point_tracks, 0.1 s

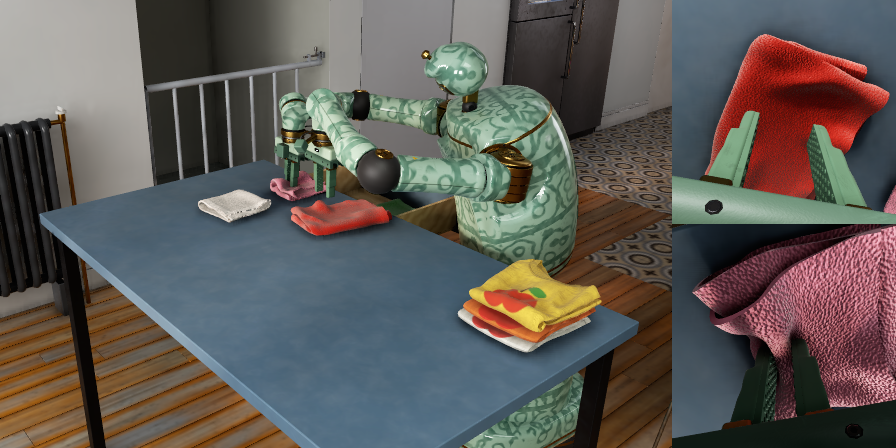R -128 -122 2109, -6 93 36, 64 31 -70, 14. L -28 -86 1833, -1 92 40, -57 -34 75, 40. Base. Camera 1553, 0 -92 -40
0: (292.0, 139.4, 2.066)
1: (286.7, 178.7, 2.121)
2: (293.9, 181.9, 2.097)
10: (324.1, 142.0, 1.785)
11: (317.1, 184.8, 1.855)
12: (330.6, 192.1, 1.811)
base: (0.000, 0.000, 0.000)

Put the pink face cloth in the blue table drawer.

0: (292.5, 134.2, 2.057)
1: (288.0, 174.0, 2.110)
2: (293.9, 176.6, 2.091)
10: (324.0, 142.0, 1.785)
11: (317.0, 184.8, 1.855)
12: (330.6, 192.1, 1.811)
